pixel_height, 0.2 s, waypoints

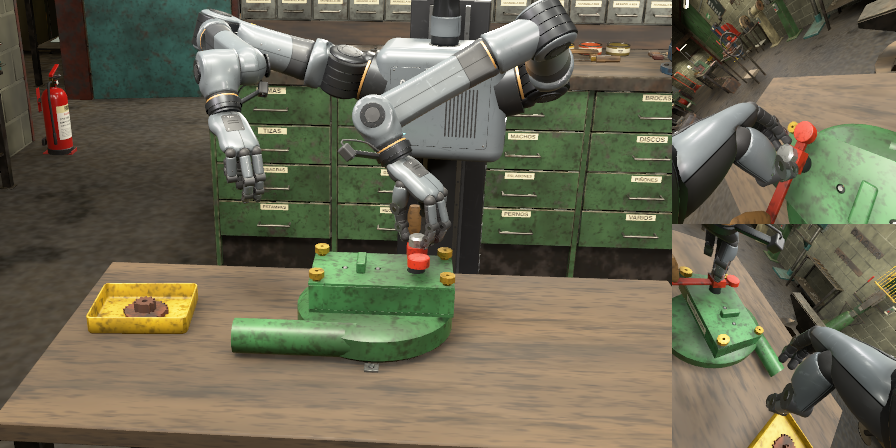R -161 519 1439, -1 100 0, 40 0 -92, 51, tips 17 13 123, 27 80 125, 6 80 125, -13 40 67. L 142 580 1364, 0 100 0, -81 0 58, 27, tips 17 -25 124, 25 -68 125, 6 -68 125, -13 -40 66. Base. Camera 763, 0 38 93, 100 0 0

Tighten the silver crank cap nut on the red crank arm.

R245187244500500500501t500500500i500501500m500500500r500500500 L416235182500516500484t501491498i500504499m500504498r500500500
